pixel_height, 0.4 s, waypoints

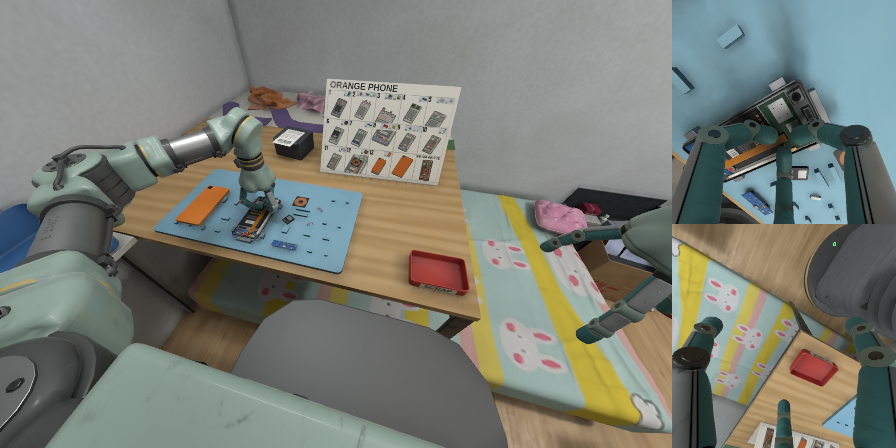R 377 303 141, 0 100 0, -97 0 26, 142, tips 0 -82 147, 71 41 147, -71 41 147. L -211 474 487, 0 100 0, 25 0 97, 17, tips 0 17 133, 14 -9 133, -14 -8 133. Base. Camera 501, 0 75 66, 100 0 0

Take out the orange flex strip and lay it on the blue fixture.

R599290197 L266207023500500500495t500496500i496503500m504502500 B500500500
